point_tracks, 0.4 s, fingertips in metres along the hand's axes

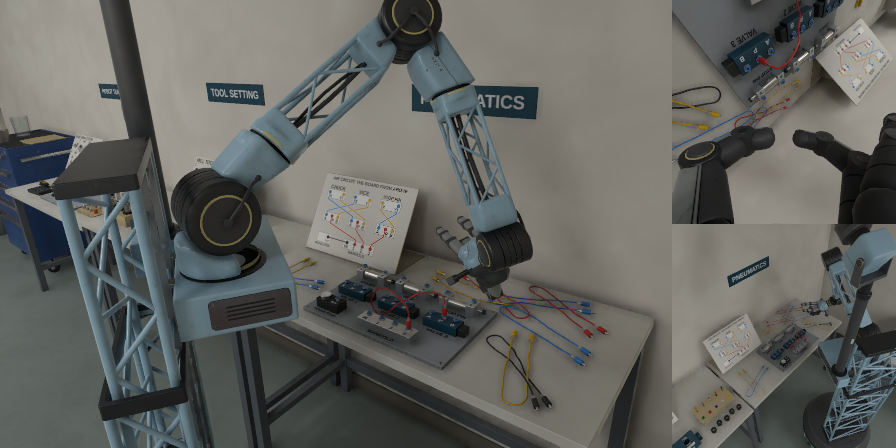R 343 115 1229, 7 26 96, -43 -86 26, 21, tips 0 -23 157, 30 125 157, 0 21 160, -30 125 157. Camera 795, -6 -93 -37
0: (485.0, 260.6, 1.113)
1: (478.6, 277.1, 1.223)
2: (470.3, 262.4, 1.234)
3 thumb: (0.000, -0.023, 0.157)
4 index: (0.030, 0.125, 0.157)
5 middle: (0.000, 0.021, 0.160)
6 ring: (-0.030, 0.125, 0.157)

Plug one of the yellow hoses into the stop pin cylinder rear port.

0: (488.1, 266.7, 1.106)
1: (484.6, 283.5, 1.214)
2: (480.8, 267.3, 1.226)
4 index: (0.030, 0.124, 0.157)
6 ring: (-0.030, 0.124, 0.157)
